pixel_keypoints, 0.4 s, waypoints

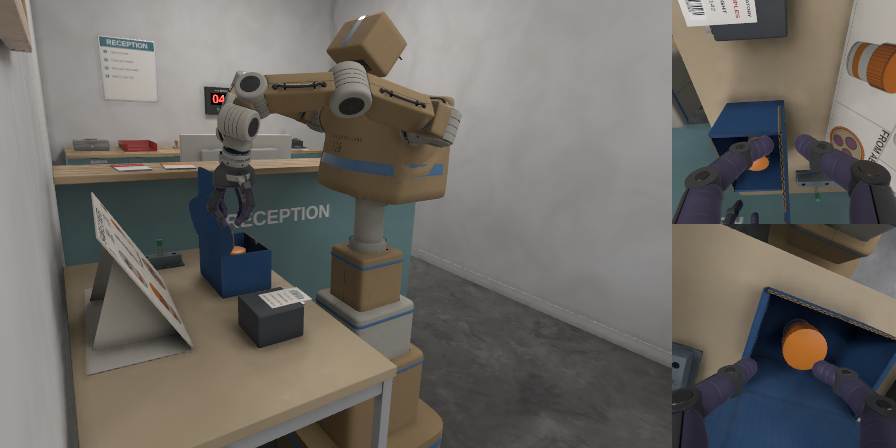R -308 -28 1226, -2 98 21, 78 14 -60, 47, tips 0 -31 146, 0 32 147. L -244 -7 966, -20 85 49, -84 11 -53, 17, tips 0 17 146, 0 -17 146. Base. Camera 494, 4 -96 -26

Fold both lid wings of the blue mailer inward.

R376393547372452519386451553t500513500i500487500 L399424501385495499403491503t500501501i500499501 B500500500
